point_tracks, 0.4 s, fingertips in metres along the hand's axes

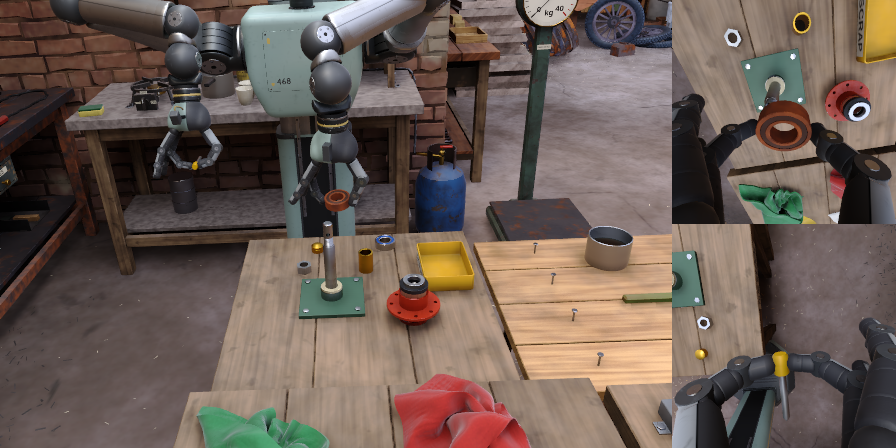R -315 -122 1323, 5 98 21, -100 5 3, 8, tips 0 -16 129, 23 78 145, 0 9 131, -23 78 145. L 2 -53 1197, 5 88 47, 96 9 -27, 45, tips 0 32 145, 23 -81 144, 0 -31 146, -23 -87 142. Base. Camera 1544, -5 -88 -47
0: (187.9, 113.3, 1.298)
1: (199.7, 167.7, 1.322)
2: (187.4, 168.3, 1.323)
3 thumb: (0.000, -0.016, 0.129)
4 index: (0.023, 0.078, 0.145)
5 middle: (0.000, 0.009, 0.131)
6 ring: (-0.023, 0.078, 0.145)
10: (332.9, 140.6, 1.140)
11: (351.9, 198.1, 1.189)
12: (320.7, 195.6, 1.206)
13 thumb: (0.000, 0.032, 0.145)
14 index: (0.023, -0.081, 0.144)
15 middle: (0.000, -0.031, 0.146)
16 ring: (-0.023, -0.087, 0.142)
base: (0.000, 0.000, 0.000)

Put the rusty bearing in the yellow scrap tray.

0: (188.5, 113.2, 1.298)
1: (198.6, 167.7, 1.322)
2: (189.7, 168.1, 1.323)
3 thumb: (0.000, -0.007, 0.124)
5 middle: (0.000, -0.007, 0.120)
10: (379.3, 145.9, 1.186)
11: (391.9, 201.6, 1.233)
12: (369.5, 197.8, 1.255)
13 thumb: (0.000, 0.023, 0.143)
14 index: (0.023, -0.080, 0.144)
15 middle: (0.000, -0.016, 0.143)
16 ring: (-0.023, -0.089, 0.140)
